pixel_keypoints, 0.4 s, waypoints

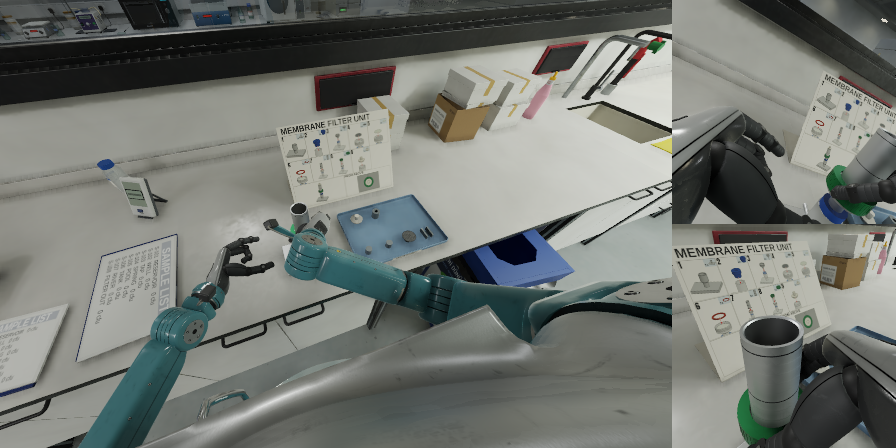R -89 14 628, -48 15 86, 66 -59 47, 76, tips 15 1 125, 21 92 125, 4 92 125. L -191 71 573, 78 -22 59, 56 65 -50, 51, tips 15 -2 124, 15 -92 125, 6 -44 74. Base. Camera 653, 0 -62 -78

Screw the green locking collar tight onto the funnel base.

R486496499456521503478492497t500500500i500500500m500500500 L356555436418562452409527466t500500500i500500500m500500500
